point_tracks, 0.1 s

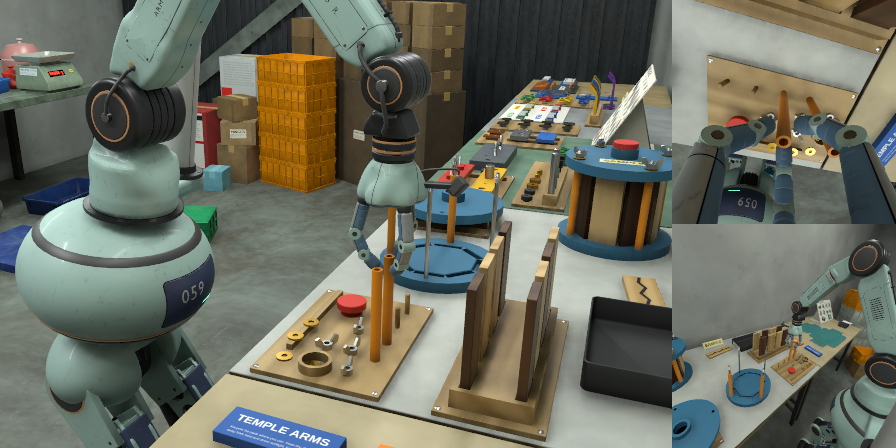R 76 52 976, -1 94 33, -62 26 -74, 23, tips 0 -18 147, 17 10 147, -18 10 147. Base. Camera 516, 0 -94 -33
0: (391.6, 178.3, 0.935)
1: (397.0, 255.1, 0.992)
2: (379.8, 264.1, 0.960)
3: (0.000, -0.018, 0.147)
4: (0.017, 0.010, 0.147)
5: (-0.018, 0.010, 0.147)
base: (0.000, 0.000, 0.000)

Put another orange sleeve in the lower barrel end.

0: (391.5, 183.2, 0.938)
1: (395.0, 260.5, 0.990)
2: (381.6, 267.7, 0.965)
3: (0.000, -0.012, 0.147)
4: (0.013, 0.008, 0.147)
5: (-0.013, 0.007, 0.147)
